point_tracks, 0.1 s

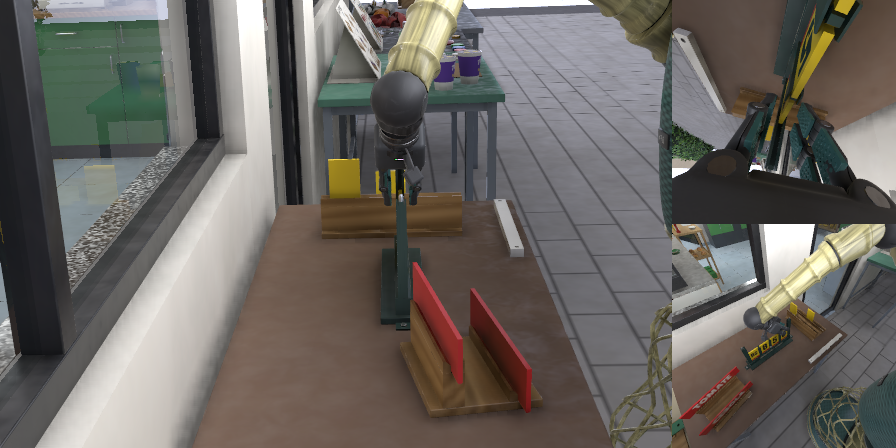R 111 -62 1662, 6 55 83, -100 2 6, 30. Camera 611, -4 -95 -31
0: (398.7, 143.5, 1.562)
1: (413.8, 186.6, 1.660)
2: (384.7, 187.2, 1.663)

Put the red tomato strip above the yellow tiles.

0: (398.6, 141.7, 1.561)
1: (414.5, 184.9, 1.659)
2: (384.3, 185.6, 1.662)
